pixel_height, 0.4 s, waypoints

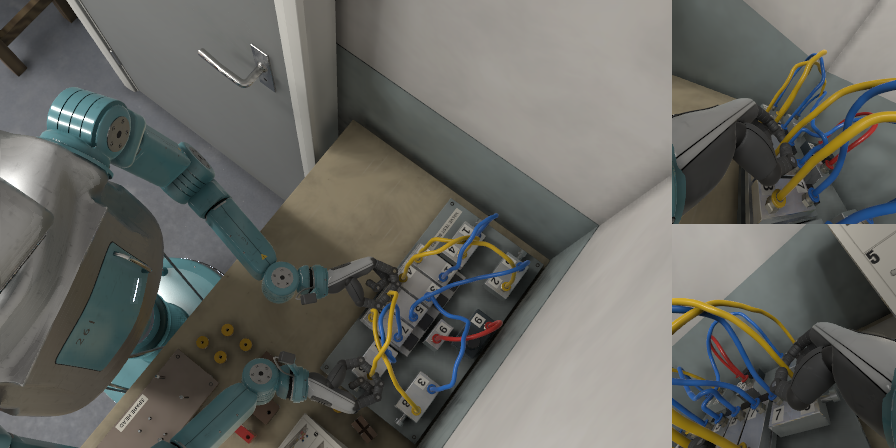R 63 1312 66, 81 21 54, 56 0 -83, 0, tips 19 36 105, 19 53 107, 7 43 64. L 97 1313 203, 79 26 -55, -57 0 -82, 0, tips 18 -37 104, 19 -55 107, 7 -44 64. Base. Camera 1406, -1 97 26, 100 1 0

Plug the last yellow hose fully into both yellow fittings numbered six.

R377373070500500501500t503527481i506475479m500501499 L393298068500500501500t504474480i506525479m500500499 B500500500
